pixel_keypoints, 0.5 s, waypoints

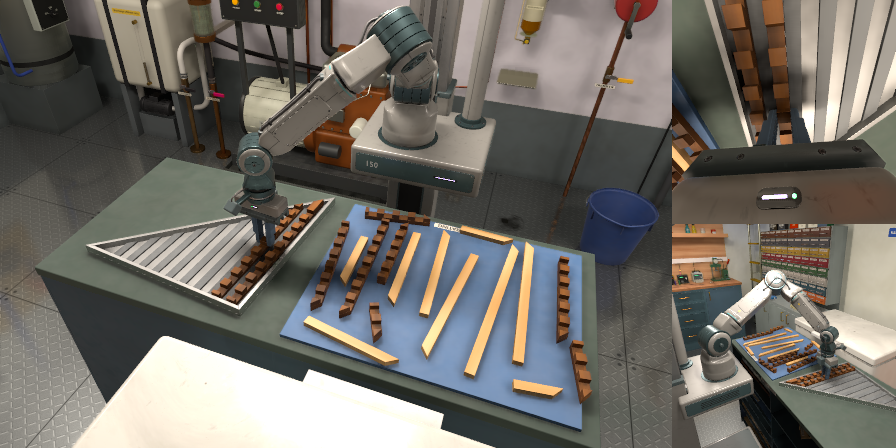R -163 32 1158, 0 77 63, -89 -28 35, 18. Base. Camera 791, 0 -77 -63

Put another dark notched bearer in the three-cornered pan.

R424458500438525498419516502 B500500500
